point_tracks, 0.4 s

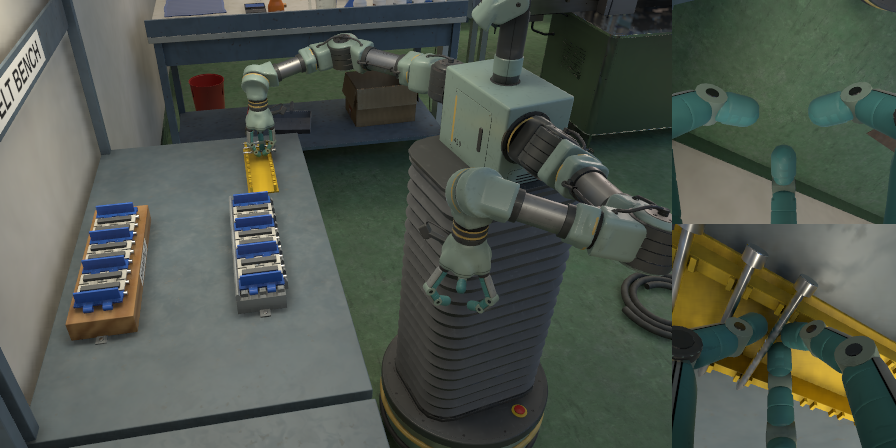R -235 -234 1894, 1 82 58, 18 57 -80, 12, tips 0 -21 146, 6 3 147, -13 4 149. L 227 143 1089, 1 82 58, 26 -56 79, 36, tips 0 26 132, 23 -13 132, -22 -13 132. Base. Camera 942, -1 -81 -58
0: (258.4, 115.6, 1.825)
1: (261.2, 147.8, 1.907)
2: (262.0, 152.4, 1.881)
3: (0.000, -0.021, 0.146)
4: (0.006, 0.003, 0.147)
5: (-0.013, 0.004, 0.149)
10: (466.0, 248.7, 1.020)
11: (459.6, 290.5, 1.111)
12: (456.7, 310.6, 1.067)
13: (0.000, 0.026, 0.132)
14: (0.023, -0.013, 0.132)
15: (-0.022, -0.013, 0.132)
base: (0.000, 0.000, 0.000)

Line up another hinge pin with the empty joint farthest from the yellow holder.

0: (258.4, 115.6, 1.825)
1: (261.4, 148.6, 1.902)
2: (261.9, 151.5, 1.886)
3: (0.000, -0.016, 0.145)
4: (0.000, 0.000, 0.144)
5: (0.000, 0.000, 0.144)
10: (466.0, 248.7, 1.020)
11: (459.6, 290.5, 1.111)
12: (456.7, 310.5, 1.067)
13: (0.000, 0.027, 0.132)
15: (-0.022, -0.013, 0.133)
